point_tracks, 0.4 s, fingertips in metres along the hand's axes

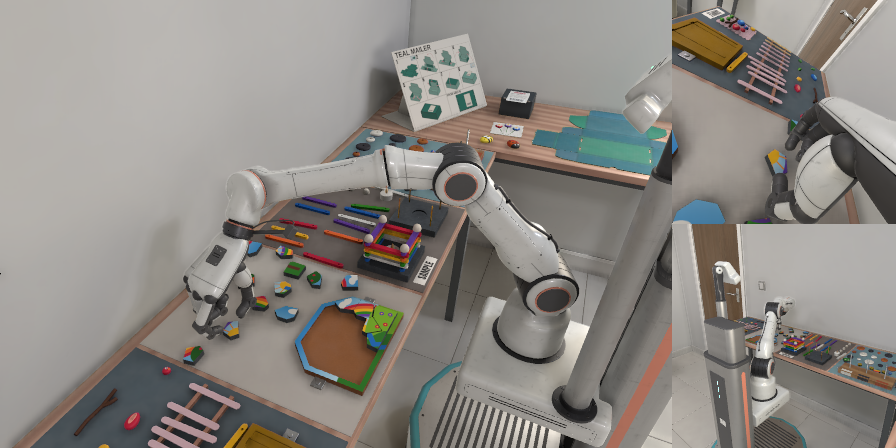R -224 214 1046, 5 85 52, -60 44 -67, 24, tips 23 35 154, 24 99 156, 9 62 105, -14 57 94, -31 56 84. Camera 787, -1 -82 -57
0: (219.6, 279.2, 0.984)
1: (236.7, 318.6, 1.061)
2: (221.1, 330.6, 1.032)
3 thumb: (0.023, 0.035, 0.154)
4 index: (0.024, 0.099, 0.156)
5 middle: (0.009, 0.062, 0.105)
6 ring: (-0.014, 0.057, 0.094)
7 little: (-0.031, 0.056, 0.084)

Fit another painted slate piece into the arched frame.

0: (220.6, 282.5, 0.990)
1: (236.3, 322.5, 1.064)
2: (223.4, 332.4, 1.039)
3 thumb: (0.024, 0.041, 0.154)
4 index: (0.025, 0.094, 0.156)
7 little: (-0.030, 0.056, 0.084)
